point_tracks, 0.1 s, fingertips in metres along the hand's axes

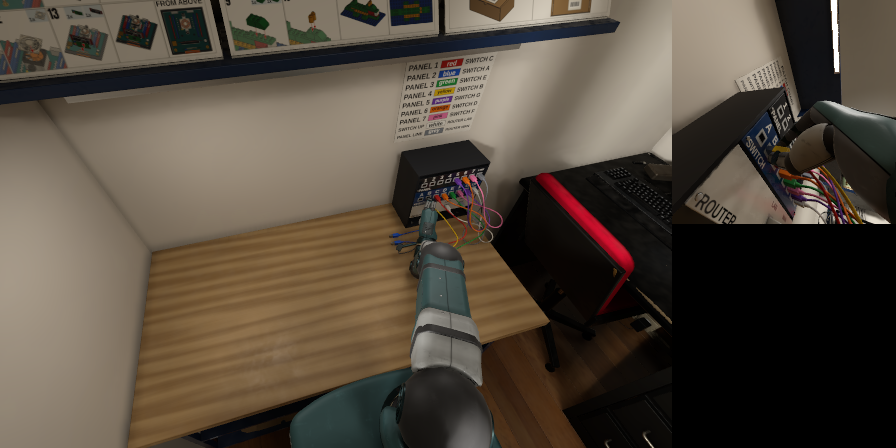R 329 -75 1109, 30 -66 69, 0 -72 -69, 0, tips 18 36 124, 16 56 125, 7 45 64. Base. Head -15 49. Camera 1737, 0 -66 -75
0: (425.1, 224.1, 1.026)
1: (428.0, 203.7, 1.116)
2: (429.2, 199.3, 1.102)
3 thumb: (0.018, 0.036, 0.124)
4 index: (0.016, 0.056, 0.125)
5 middle: (0.007, 0.045, 0.064)
base: (0.000, 0.000, 0.000)
head: (-0.259, 0.850)

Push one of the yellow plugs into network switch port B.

0: (425.0, 224.1, 1.028)
1: (427.9, 203.7, 1.118)
2: (429.0, 199.4, 1.104)
3 thumb: (0.019, 0.055, 0.117)
4 index: (0.019, 0.038, 0.117)
5 middle: (0.007, 0.046, 0.062)
base: (0.000, 0.000, -0.001)
